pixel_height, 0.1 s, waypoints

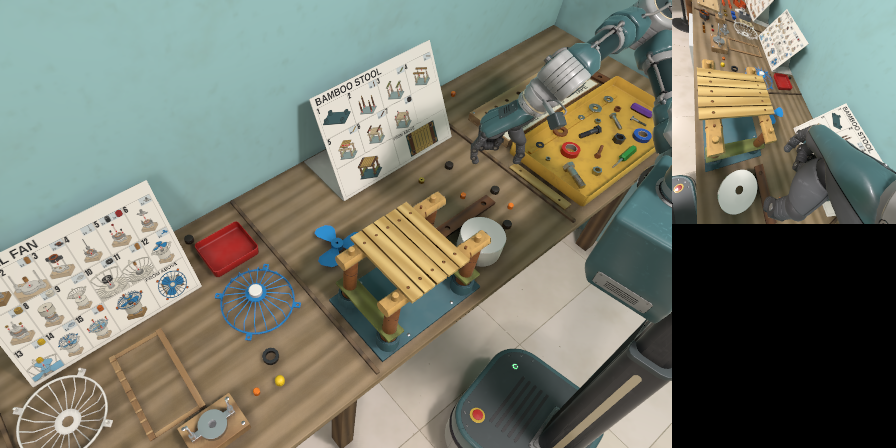R 347 849 823, 13 99 -7, -98 14 13, 46, tips 15 5 124, 15 89 124, 6 43 74, -10 40 66, -21 39 60. Base. Camera 1181, 0 80 61, 100 0 0

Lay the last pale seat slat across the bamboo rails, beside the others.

R495158332500499500499t500500499i500500500m500500500l500500500 B500425522
